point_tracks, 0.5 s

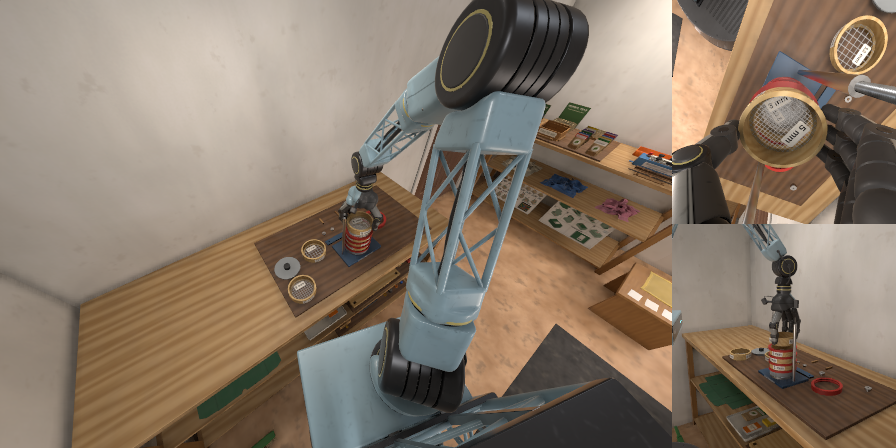R 100 -14 934, 0 67 74, -87 -36 33, 105, tips 0 -67 176, 30 57 178, 0 62 178, -30 55 179. Head -17 48. Camera 884, 0 -67 -74
0: (361.6, 198.0, 0.845)
1: (372.9, 225.2, 0.914)
2: (345.6, 214.4, 0.954)
3: (0.000, -0.067, 0.176)
4: (0.030, 0.057, 0.178)
5: (0.000, 0.062, 0.178)
6: (-0.030, 0.055, 0.179)
head: (-0.297, 0.838)

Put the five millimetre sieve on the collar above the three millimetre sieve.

0: (360.9, 200.1, 0.854)
1: (370.5, 226.2, 0.925)
2: (346.7, 216.7, 0.961)
3: (0.000, -0.059, 0.176)
4: (0.030, 0.053, 0.179)
5: (0.000, 0.051, 0.178)
6: (-0.030, 0.054, 0.179)
